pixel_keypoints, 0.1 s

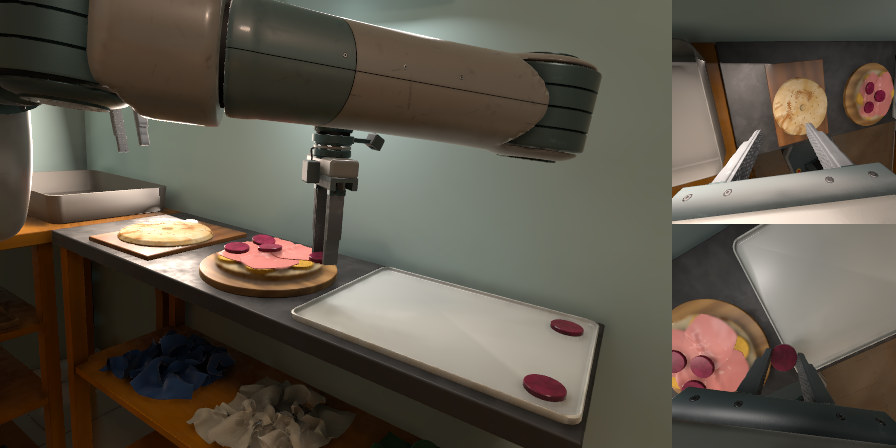R -20 50 761, -8 97 21, 36 22 -91, 46. L -510 -201 1103, 15 99 7, 83 -9 -55, 80. Base. Camera 307, 8 -97 -22

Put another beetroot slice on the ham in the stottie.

R460430538451522533460536543 L289308500 B500500500
